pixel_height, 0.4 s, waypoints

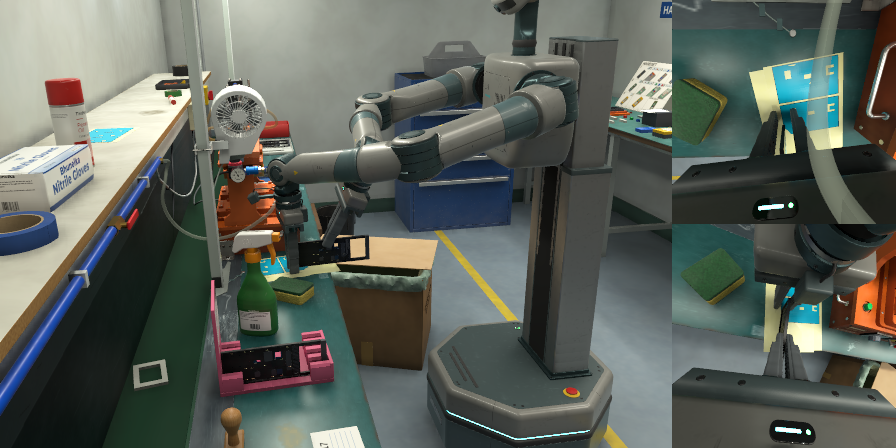R -40 556 1448, -44 89 11, -16 -20 97, 5. L -132 618 1437, 1 100 3, -26 -2 97, 24. Base. Camera 632, -1 33 94, 100 3 0

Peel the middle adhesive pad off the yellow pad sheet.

R328240076497493499495 L292267009501501499500 B500500500
